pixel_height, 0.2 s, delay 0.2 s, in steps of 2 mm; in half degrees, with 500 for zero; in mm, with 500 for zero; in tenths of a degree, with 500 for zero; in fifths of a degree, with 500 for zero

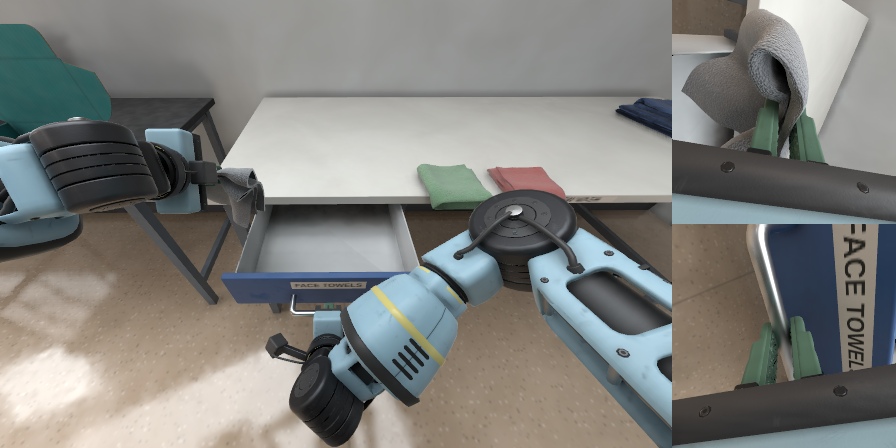R -14 488 209, -1 62 79, 0 -79 62, 14. L -225 240 361, -1 57 82, -1 -82 57, 11. Base. Head 0 46. Camera 1183, 0 72 70, 100 0 0

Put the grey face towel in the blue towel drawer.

R328324347499500501496 L213174471500500500495 B500500500 E500500
